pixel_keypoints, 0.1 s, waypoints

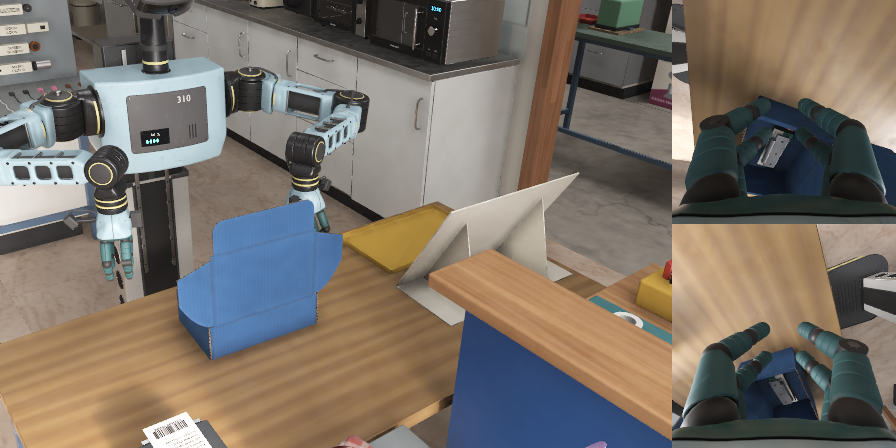R -438 88 1402, -3 89 46, -23 -45 86, 28, tips 19 -22 131, 19 22 131, -19 22 131, -19 -22 131. L -72 38 1570, -3 89 45, 82 28 -50, 28, tips 19 22 131, 19 -22 131, -19 -21 131, -19 21 131. Base. Camera 890, 3 -89 -45

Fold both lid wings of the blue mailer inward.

R298464470305556469302537473t500500500i500499500m500500500r500500500 L474424472482505469465493476t500500500i500500500m500500500r500501500 B500500500
